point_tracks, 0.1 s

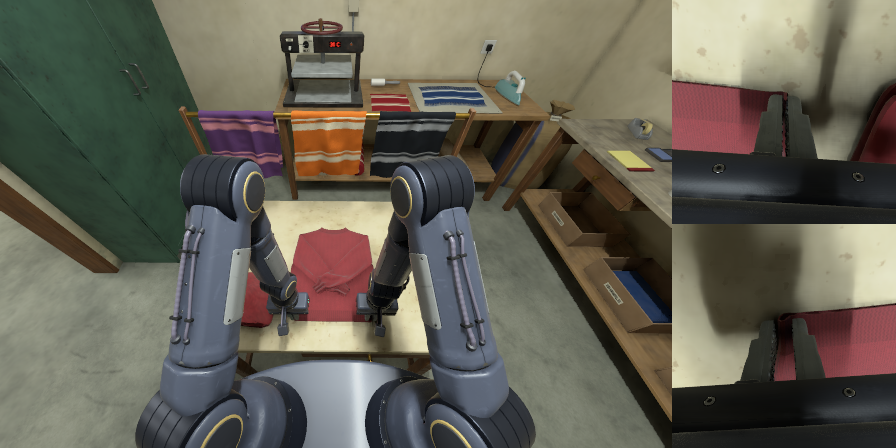R 108 287 780, -5 64 77, -100 -4 -3, 14. L -129 286 782, 5 64 77, -100 2 4, 3. Base. Head 0 50. Camera 1599, 0 -64 -77
0: (376.9, 299.7, 0.688)
1: (375.3, 315.6, 0.780)
2: (364.5, 315.3, 0.779)
10: (286.0, 299.0, 0.690)
11: (290.1, 314.8, 0.782)
12: (297.3, 314.8, 0.781)
base: (0.000, 0.000, 0.000)
head: (0.000, 0.872)

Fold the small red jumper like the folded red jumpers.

0: (378.6, 299.7, 0.687)
1: (379.5, 315.6, 0.780)
2: (363.6, 315.1, 0.778)
10: (286.0, 299.0, 0.690)
11: (289.7, 314.8, 0.782)
12: (297.6, 314.8, 0.781)
head: (0.002, 0.871)
